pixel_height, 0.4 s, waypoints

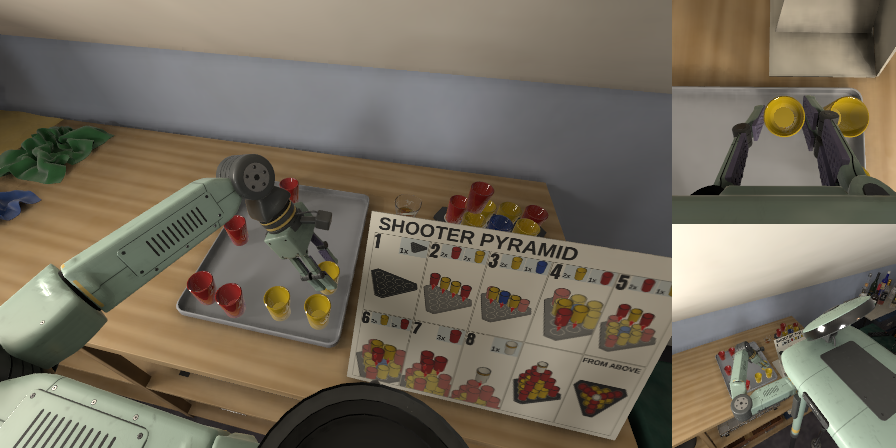R -19 519 345, 49 87 -11, -22 -1 -98, 47. Base. Head 12 48. Camera 584, 0 74 67, 100 0 0

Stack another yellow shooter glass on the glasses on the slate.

R327256110500500500492 B500500500
